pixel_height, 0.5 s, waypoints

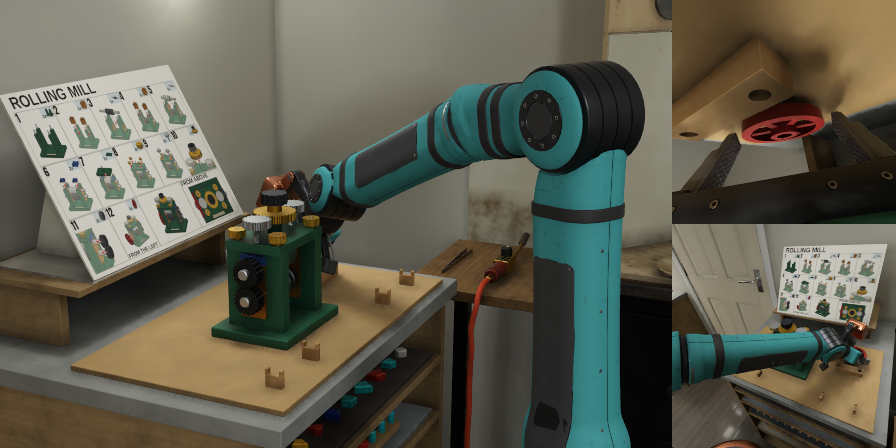R -98 545 1715, -46 71 54, -76 0 -64, 106. Camera 576, 0 27 96, 100 0 0

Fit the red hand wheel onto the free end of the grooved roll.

R280265027500500500473
